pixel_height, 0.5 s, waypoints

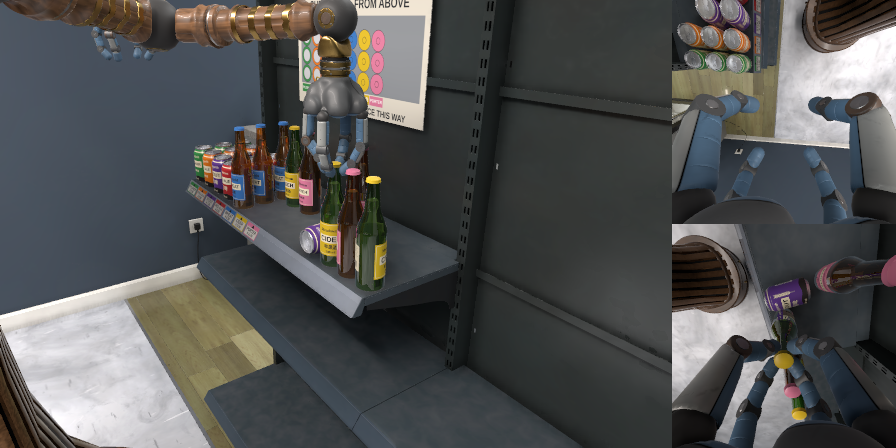R -1 281 998, 0 100 0, 92 0 -39, 21, tips 0 -20 179, 20 0 180, 0 20 179, -21 0 180. L -613 99 1544, 0 100 0, -7 0 -100, 100, tips 0 60 179, 59 0 179, 0 -60 179, -59 0 179. Base. Camera 502, 0 38 92, 100 -1 0

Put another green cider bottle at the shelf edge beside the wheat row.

R333155242500500500483t500531480i459500468m500461469r541500469 L127053403500500500501t500499500i500500500m500500500r500500500 B500500500
